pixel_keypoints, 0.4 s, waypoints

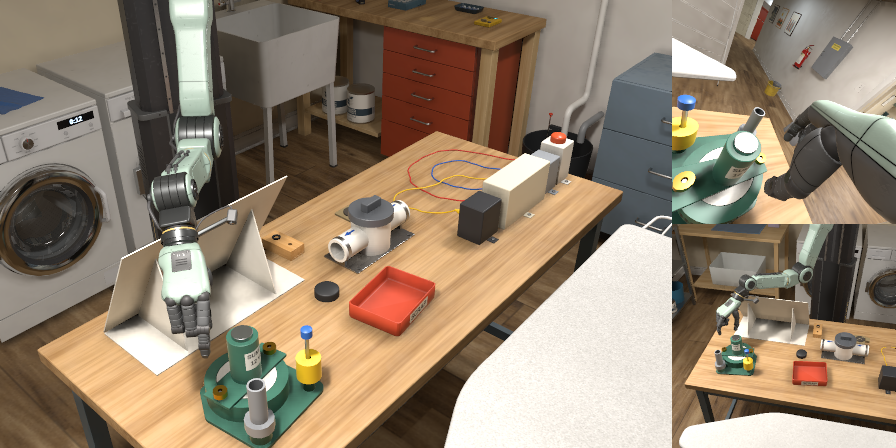R -232 197 1216, 11 92 36, 14 35 -93, 48, tips 19 10 149, 19 102 150, 8 52 89, -14 49 80. Base. Camera 1819, -1 -85 -53

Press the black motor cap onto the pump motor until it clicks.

R366509546384595528376612522t500500500i500500500m500500500r500500499 B500500500
